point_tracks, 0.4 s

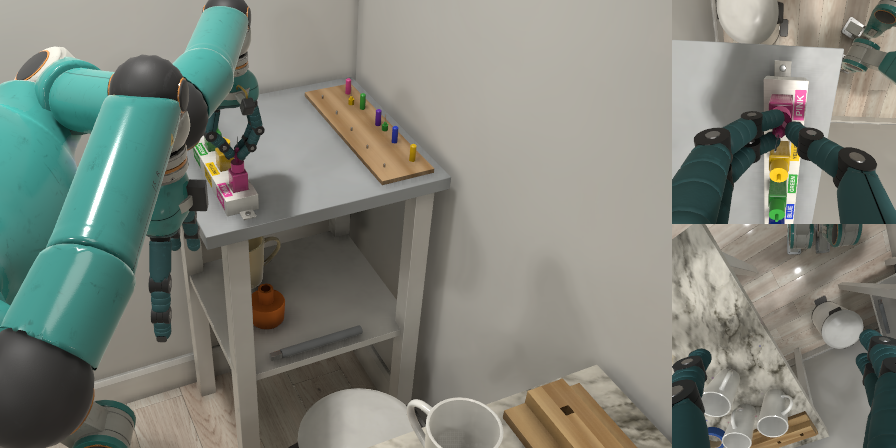R -182 63 915, -2 80 60, 0 -60 80, 126, tips 0 -75 146, 12 74 147, -12 74 147. L -171 -126 1381, -2 80 60, -91 22 -34, 1, tips 0 9 145, 12 -8 146, -12 -10 147. Base. Camera 847, 2 -80 -60
0: (161.0, 191.3, 0.843)
1: (161.4, 325.2, 0.857)
2: (182.7, 238.9, 0.973)
3: (0.000, -0.075, 0.146)
4: (0.012, 0.074, 0.147)
5: (-0.012, 0.074, 0.147)
10: (229.9, 84.0, 1.310)
11: (227.6, 149.4, 1.378)
12: (239.7, 146.9, 1.385)
13: (0.000, 0.009, 0.145)
14: (0.012, -0.008, 0.146)
15: (-0.012, -0.010, 0.147)
base: (0.000, 0.000, 0.000)

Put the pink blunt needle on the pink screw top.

0: (160.9, 191.2, 0.842)
1: (161.4, 325.1, 0.857)
2: (182.6, 238.7, 0.973)
10: (229.9, 85.6, 1.312)
11: (228.1, 150.8, 1.380)
12: (239.4, 148.5, 1.387)
13: (0.000, 0.005, 0.143)
14: (0.012, -0.005, 0.146)
15: (-0.012, -0.006, 0.145)
